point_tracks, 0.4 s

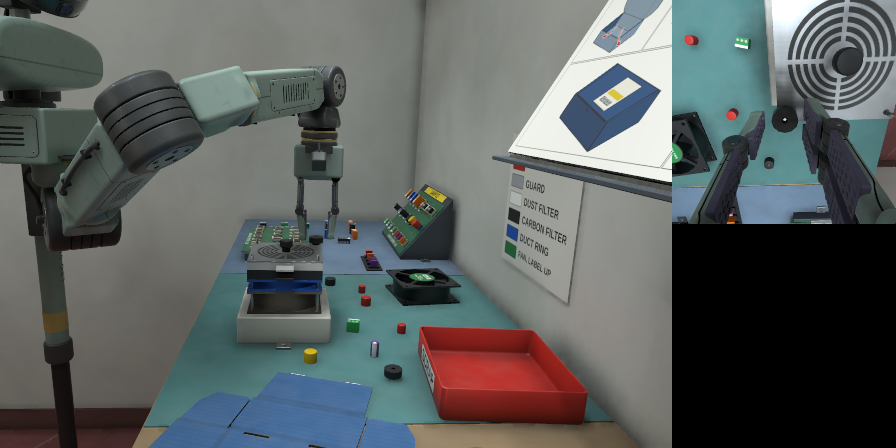R -34 7 935, -3 98 20, -100 -3 -4, 36. Base. Camera 366, 3 -98 -21
0: (317.7, 159.8, 0.910)
1: (331.7, 227.5, 0.936)
2: (300.1, 226.7, 0.934)
base: (0.000, 0.000, 0.000)

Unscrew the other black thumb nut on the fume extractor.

0: (317.6, 165.8, 0.913)
1: (331.6, 233.0, 0.938)
2: (300.2, 232.3, 0.936)
